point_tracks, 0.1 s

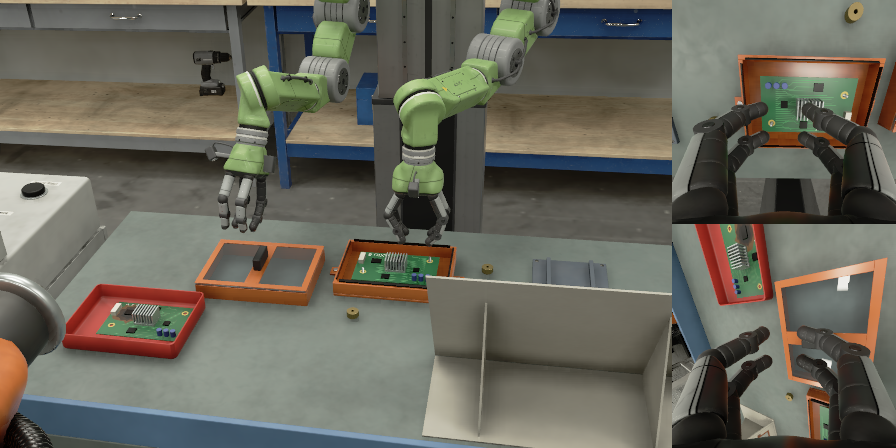R -182 -2 1574, -15 99 8, 30 -3 95, 29, tips 19 -23 147, 18 22 146, -18 22 146, -18 -22 146. L 154 20 1576, 2 91 41, -98 -7 20, 35, tips 19 26 146, 18 -25 146, -18 -25 145, -18 25 145. Base. Camera 917, -5 -86 -50
0: (247.5, 159.1, 1.565)
1: (233.5, 222.4, 1.551)
2: (244.1, 221.6, 1.598)
3: (0.019, -0.023, 0.147)
4: (0.018, 0.022, 0.146)
5: (-0.018, 0.022, 0.146)
6: (-0.018, -0.022, 0.146)
10: (417.2, 174.2, 1.527)
11: (401.6, 232.5, 1.582)
12: (430.6, 234.5, 1.570)
13: (0.019, 0.026, 0.146)
14: (0.018, -0.025, 0.146)
15: (-0.018, -0.025, 0.145)
16: (-0.018, 0.025, 0.145)
base: (0.000, 0.000, 0.000)

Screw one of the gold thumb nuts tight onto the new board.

0: (247.8, 159.4, 1.565)
1: (233.7, 222.6, 1.551)
2: (244.3, 221.8, 1.598)
3: (0.019, -0.022, 0.147)
5: (-0.018, 0.022, 0.147)
6: (-0.018, -0.023, 0.147)
10: (443.1, 176.1, 1.516)
11: (429.4, 229.7, 1.588)
12: (456.1, 231.3, 1.577)
13: (0.019, 0.023, 0.146)
14: (0.018, -0.023, 0.146)
15: (-0.018, -0.023, 0.146)
16: (-0.018, 0.023, 0.146)
